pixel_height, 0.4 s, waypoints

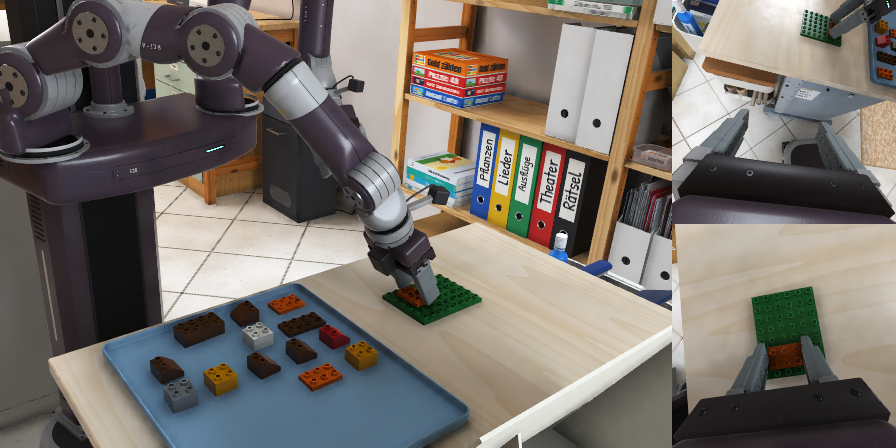R 145 507 909, 39 88 29, 61 -1 -80, 47. L 38 428 1238, 35 78 -52, -79 -6 -61, 94. Base. Camera 537, 1 41 91, 100 -4 0

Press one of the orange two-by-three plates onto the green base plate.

R415289022500500502489 L348167108500500500500 B500500500
